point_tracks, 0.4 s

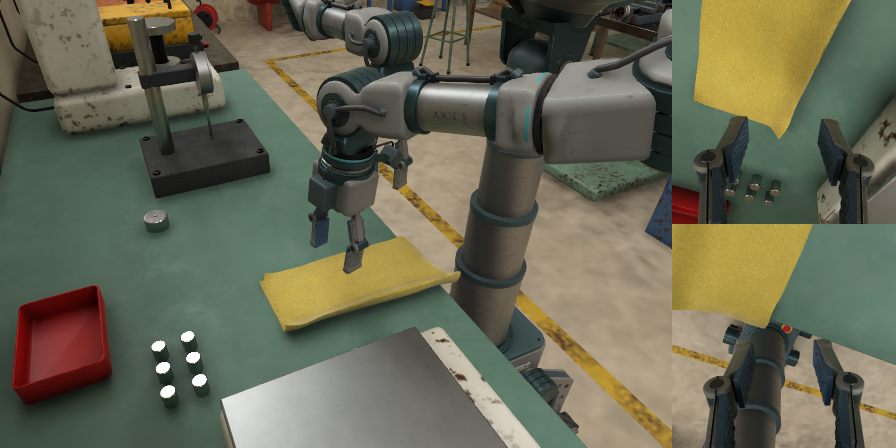R 82 -84 817, 1 80 59, -75 -39 54, 47. L 0 36 684, -10 80 59, 68 49 -55, 56. Base. Camera 560, -1 -80 -60
0: (388.2, 104.3, 0.746)
1: (400.9, 179.4, 0.799)
2: (368.6, 166.1, 0.835)
10: (344.0, 174.8, 0.614)
11: (353.8, 263.3, 0.663)
12: (316.8, 235.0, 0.706)
base: (0.000, 0.000, 0.000)

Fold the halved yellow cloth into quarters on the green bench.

0: (357.7, 75.5, 0.766)
1: (374.8, 148.1, 0.826)
2: (338.6, 140.6, 0.849)
10: (386.8, 163.0, 0.609)
11: (390.8, 251.9, 0.662)
12: (344.5, 227.0, 0.692)
